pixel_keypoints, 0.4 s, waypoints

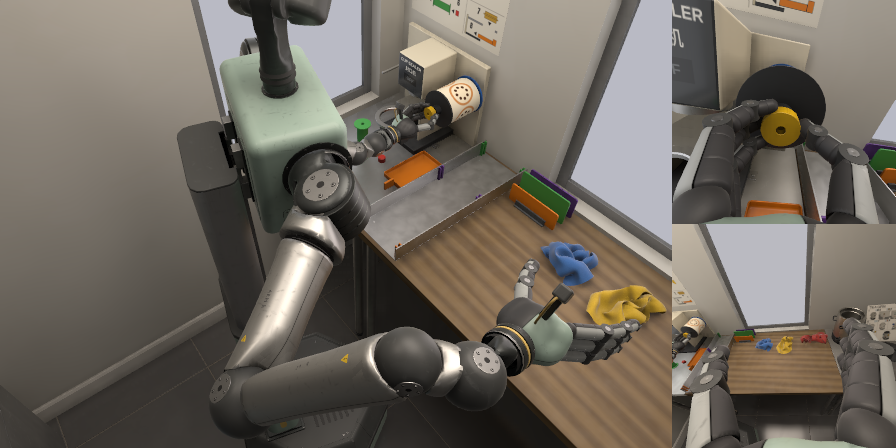R 332 108 746, 76 -28 59, 62 59 -52, 126, tips 0 -75 145, 23 74 147, 0 74 147, -23 74 147. L 311 -365 1773, 82 -49 31, 56 53 -64, 36, tips 0 24 143, 23 -16 144, 0 -30 147, -23 -20 145. Base. Camera 1317, -4 -66 -75

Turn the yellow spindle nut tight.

R688664500693564500781668500 L563359502595345513588328491t500475490i500505498m500524494r500510498 B500500500
